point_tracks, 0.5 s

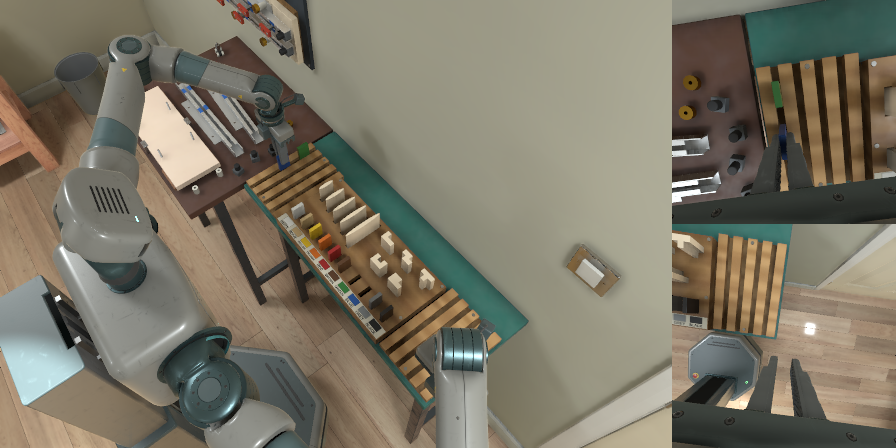R 205 332 998, 6 53 84, 59 66 -46, 21. L -159 -197 1520, 7 53 85, 59 66 -46, 9. Base. Camera 1200, -6 -53 -84
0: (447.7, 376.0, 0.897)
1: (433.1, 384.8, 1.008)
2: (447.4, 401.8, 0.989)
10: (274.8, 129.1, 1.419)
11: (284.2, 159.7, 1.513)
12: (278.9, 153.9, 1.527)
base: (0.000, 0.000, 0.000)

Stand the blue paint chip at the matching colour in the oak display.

0: (447.6, 376.2, 0.897)
1: (433.0, 384.9, 1.008)
2: (447.3, 401.9, 0.989)
10: (283.6, 130.8, 1.318)
11: (292.2, 162.5, 1.414)
12: (288.2, 158.1, 1.424)
